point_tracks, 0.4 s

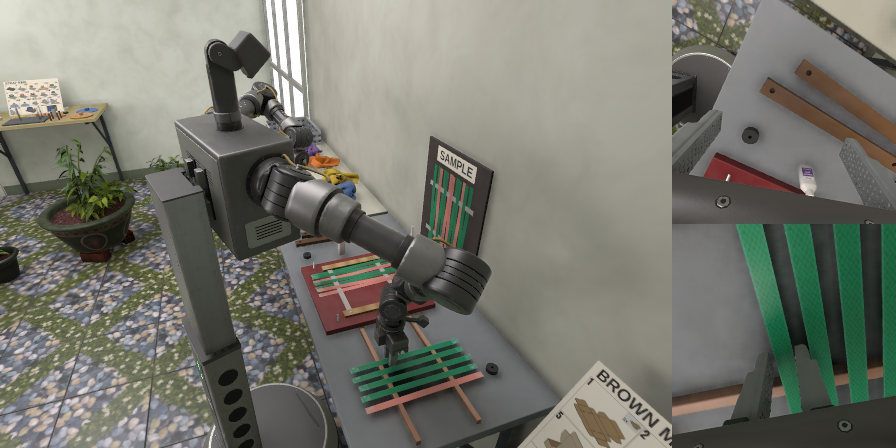R 153 377 1091, 3 86 51, 30 48 -83, 21. L -142 -70 1565, 3 86 51, 82 -31 48, 110. Base. Camera 908, -3 -86 -51
0: (391.1, 325.8, 1.030)
1: (386.2, 351.2, 1.108)
2: (392.3, 362.4, 1.074)
10: (297.6, 178.5, 1.503)
11: (313.5, 201.2, 1.595)
12: (285.7, 210.5, 1.534)
base: (0.000, 0.000, 0.000)

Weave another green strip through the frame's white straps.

0: (390.9, 326.2, 1.030)
1: (386.2, 351.9, 1.107)
2: (392.0, 362.2, 1.075)
10: (297.5, 178.5, 1.503)
11: (313.5, 201.2, 1.595)
12: (285.6, 210.5, 1.533)
